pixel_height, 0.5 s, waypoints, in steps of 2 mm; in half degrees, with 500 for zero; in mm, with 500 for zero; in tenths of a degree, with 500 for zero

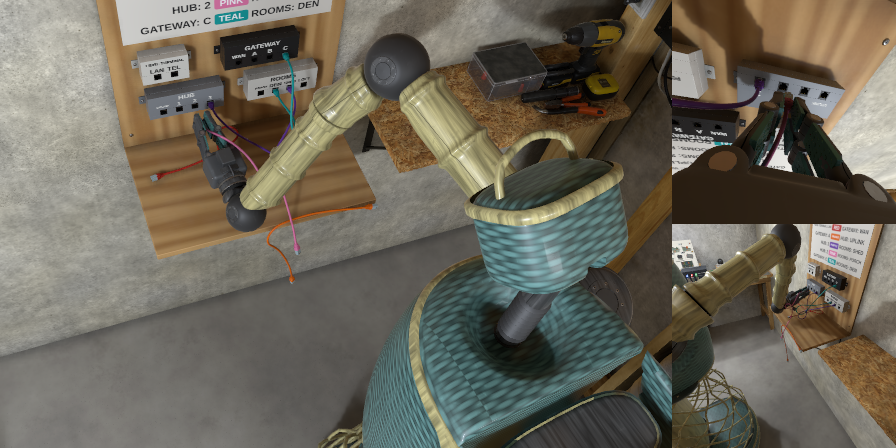R -150 1217 1074, -48 -21 85, -87 -3 -49, 12. Base. Camera 2260, 10 82 56, 99 -12 0

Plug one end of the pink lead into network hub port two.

R202123521502500498488 B500500500
